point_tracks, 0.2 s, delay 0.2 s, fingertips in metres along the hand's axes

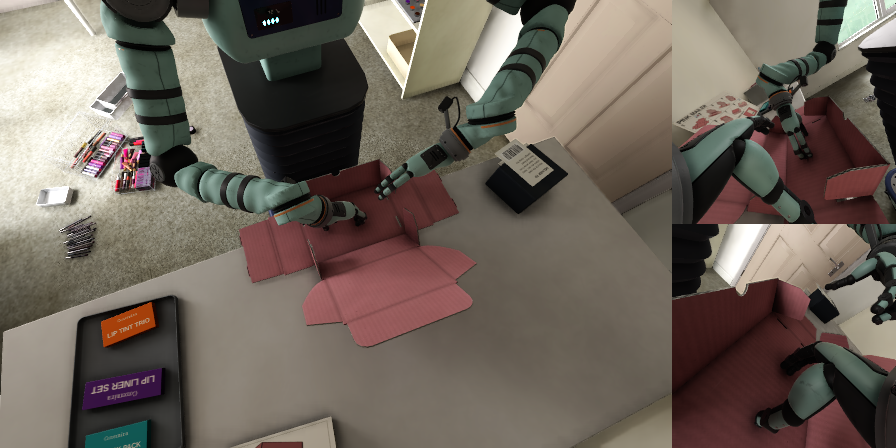R 14 -1 720, 1 41 91, 96 -25 10, 62, tips 13 2 104, 18 77 105, 3 76 105. L 136 -92 648, -31 34 89, 76 -47 44, 81, tips 12 31 89, 18 -110 90, 3 -110 91. Base. Camera 1473, 0 -40 -91
0: (340.9, 198.1, 0.611)
1: (324.0, 226.9, 0.716)
2: (357.3, 218.3, 0.724)
3 thumb: (0.013, 0.002, 0.104)
4 index: (0.018, 0.077, 0.105)
5 middle: (0.003, 0.076, 0.105)
10: (432.4, 148.6, 0.541)
11: (414.2, 170.4, 0.670)
12: (382.7, 189.9, 0.626)
13 thumb: (0.012, 0.031, 0.089)
14 index: (0.018, -0.110, 0.090)
15 middle: (0.003, -0.110, 0.091)
base: (0.000, 0.000, 0.000)

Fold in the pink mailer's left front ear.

0: (341.1, 201.0, 0.621)
1: (322.3, 229.0, 0.726)
2: (357.6, 220.0, 0.736)
3 thumb: (0.013, 0.001, 0.104)
5 middle: (0.004, 0.084, 0.107)
10: (444.2, 156.4, 0.538)
11: (412.2, 169.5, 0.666)
12: (387.7, 194.4, 0.614)
13 thumb: (0.013, 0.031, 0.089)
15 middle: (0.003, -0.111, 0.091)
